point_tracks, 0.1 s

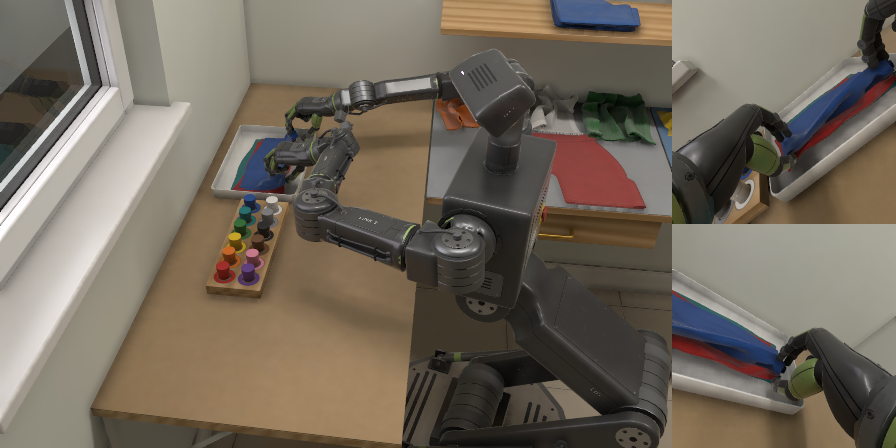R -104 -250 2074, -40 66 64, -86 -50 -2, 26, tips 15 27 125, 24 67 125, 6 68 125, -10 40 66, -21 39 60. L -138 -126 1920, -36 62 70, 87 50 0, 26, tips 15 -26 125, 24 -67 126, 6 -68 125, -10 -40 66, -22 -39 60. Base. Camera 1141, -1 -78 -62
0: (313.7, 98.4, 1.997)
1: (304.3, 136.0, 2.075)
2: (289.9, 127.6, 2.074)
3: (0.015, 0.027, 0.125)
4: (0.024, 0.067, 0.125)
5: (0.006, 0.068, 0.125)
6: (-0.010, 0.040, 0.066)
7: (-0.021, 0.039, 0.060)
10: (295.5, 140.3, 1.836)
11: (288.4, 177.8, 1.920)
12: (272.6, 168.8, 1.920)
13: (0.015, -0.026, 0.125)
14: (0.024, -0.067, 0.126)
15: (0.006, -0.068, 0.125)
16: (-0.010, -0.040, 0.066)
17: (-0.022, -0.039, 0.060)
base: (0.000, 0.000, 0.000)

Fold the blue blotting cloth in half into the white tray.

0: (313.7, 96.9, 1.994)
1: (307.1, 136.3, 2.072)
2: (287.1, 124.6, 2.071)
3: (0.015, 0.017, 0.125)
4: (0.024, 0.076, 0.125)
5: (0.006, 0.076, 0.125)
10: (295.2, 138.8, 1.834)
11: (291.6, 178.4, 1.918)
12: (269.5, 165.9, 1.918)
13: (0.015, -0.017, 0.125)
14: (0.024, -0.077, 0.125)
15: (0.006, -0.077, 0.125)
17: (-0.021, -0.039, 0.060)
